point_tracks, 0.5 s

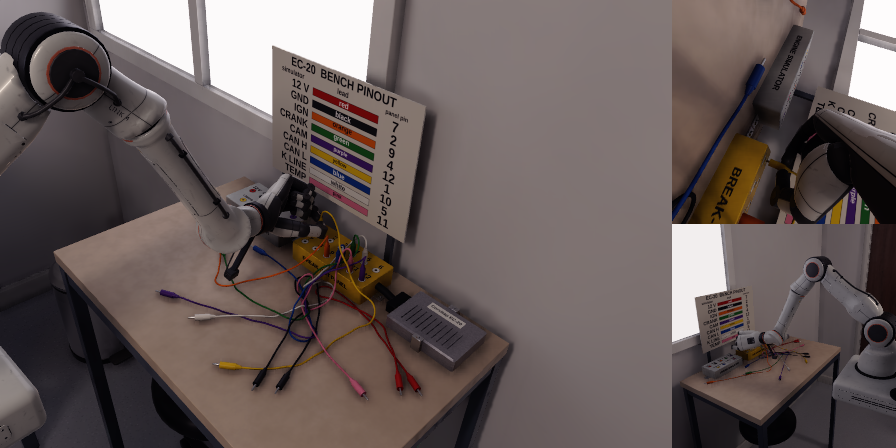R -24 -5 1238, 88 19 44, -27 -58 77, 1, tips 25 51 154, 26 82 156, 9 64 88, -15 61 79, -32 59 72. Base. Camera 778, 6 -82 -57
0: (274.2, 210.1, 1.185)
1: (325.3, 223.4, 1.230)
2: (322.9, 218.0, 1.246)
3: (0.025, 0.051, 0.154)
4: (0.026, 0.082, 0.156)
5: (0.009, 0.064, 0.088)
6: (-0.015, 0.061, 0.079)
7: (-0.032, 0.059, 0.072)
base: (0.000, 0.000, 0.000)

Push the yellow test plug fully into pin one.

0: (279.0, 199.4, 1.174)
1: (326.5, 220.5, 1.226)
2: (323.8, 214.8, 1.243)
3: (0.025, 0.050, 0.154)
4: (0.025, 0.083, 0.156)
5: (0.009, 0.063, 0.100)
6: (-0.014, 0.058, 0.087)
7: (-0.031, 0.057, 0.079)
